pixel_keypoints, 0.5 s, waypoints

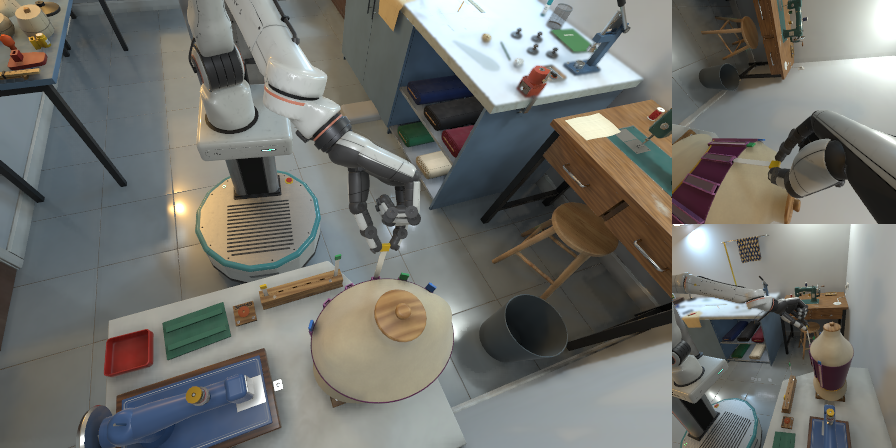R 87 31 554, 8 98 16, 98 -11 15, 1, tips 30 53 177, 30 87 178, 9 62 106, -14 57 94, -30 54 89. Camera 881, 7 -53 -84

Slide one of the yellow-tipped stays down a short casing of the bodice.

R545430508544532508552530507t501505498i500495499m500500500r500500500l500500500
